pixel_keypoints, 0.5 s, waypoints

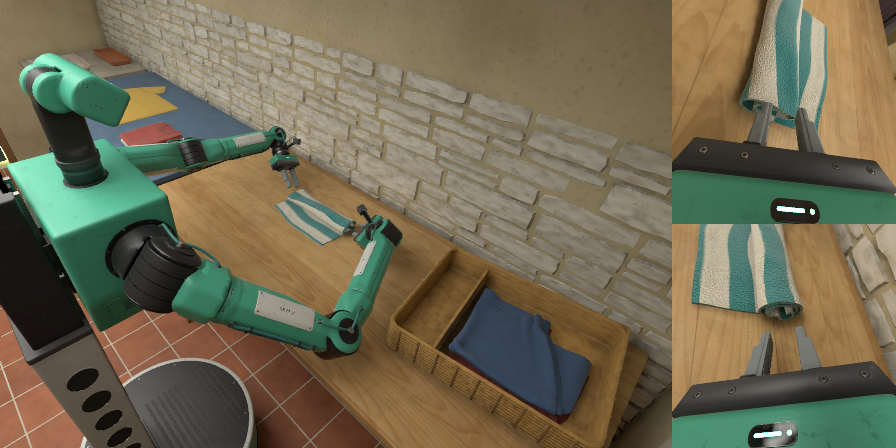R 82 24 1364, -33 -3 94, 65 -73 20, 29. L -172 -157 1569, 35 92 -15, -66 13 -74, 30. Base. Camera 915, 4 -78 -62

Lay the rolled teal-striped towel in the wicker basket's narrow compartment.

R537512500 L446398500451439501461438500 B500500500
